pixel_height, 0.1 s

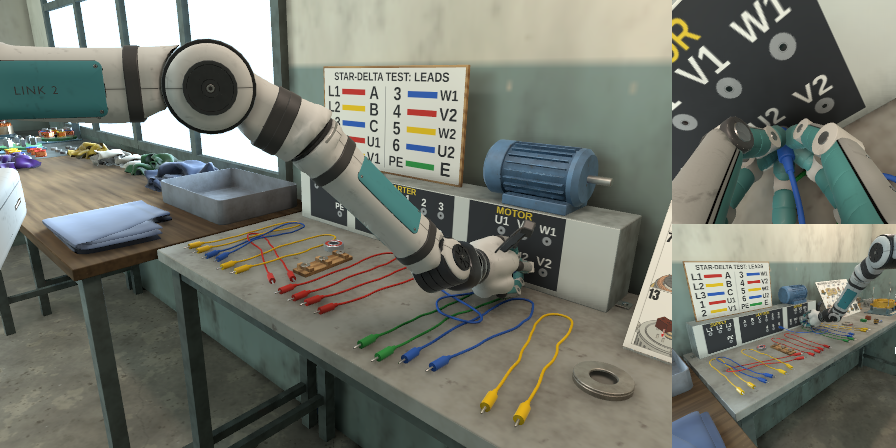R 326 361 842, 70 30 65, -22 95 -21, 6, tips 0 -10 145, 10 -1 146, 6 10 146, -7 10 147, -11 -2 146. Camera 403, 0 31 95, 100 1 0

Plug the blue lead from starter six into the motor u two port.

R516266041500500500544t500536466i453513442m473461445r529460443l546513444
